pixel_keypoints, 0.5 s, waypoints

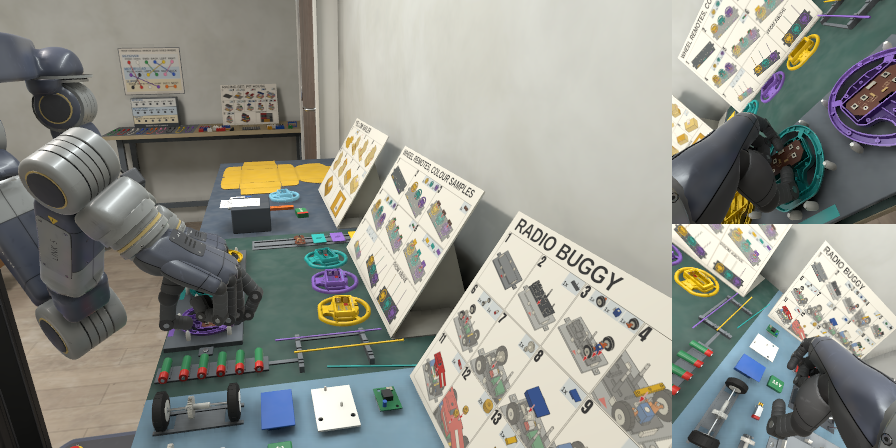R -149 128 558, 2 94 34, 99 -7 15, 28, tips 16 17 107, 16 76 108, 6 44 74, -10 40 66, -21 39 60. L -255 128 984, 11 85 52, -98 18 -10, 12, tips 17 -28 106, 17 -65 108, 6 -45 63, -10 -43 56, -22 -42 50. Base. Camera 473, -2 -94 -34

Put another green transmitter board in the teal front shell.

R365520500355659499398653500t500500500i500500500m500500499r500500499l500500499 L367519498372590498390585498t500504501i500496500m500501500r500500500l500500500 B499500500
